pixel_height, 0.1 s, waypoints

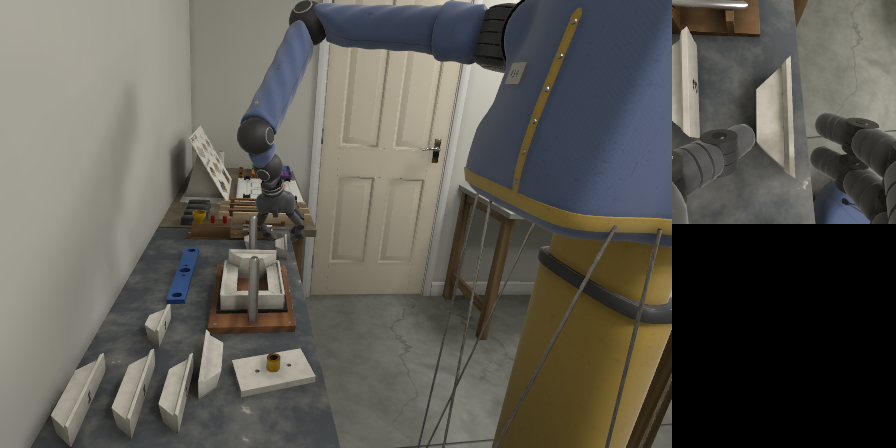R -123 474 1238, 13 88 46, 98 -17 5, 47, tips 0 -35 177, 15 34 178, -15 34 178. Camera 551, 3 33 94, 100 -9 0

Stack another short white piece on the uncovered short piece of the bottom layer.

R281233078500498500501t500499500i500500500m500501500
